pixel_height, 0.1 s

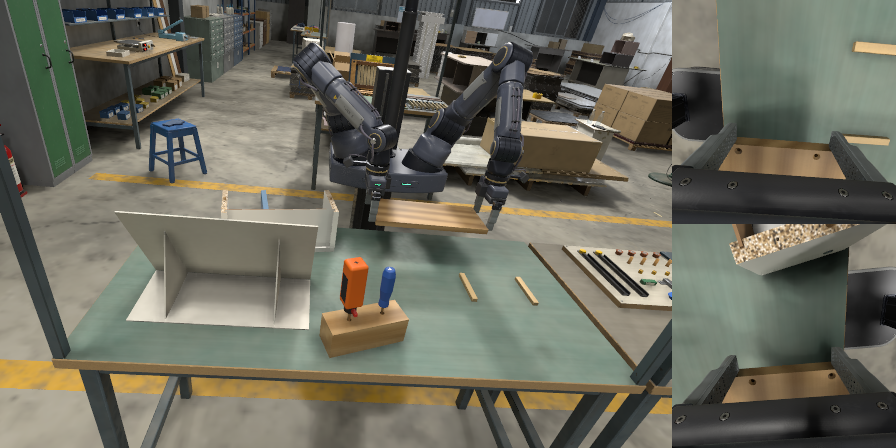R 165 534 1059, 1 100 1, -3 -1 100, 104. L 525 533 1070, 0 100 0, 3 0 -100, 104. Base. Camera 682, 5 49 87, 99 -11 0

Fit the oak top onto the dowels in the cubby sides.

R361202165499498495499 L465210164500497505499 B500500500
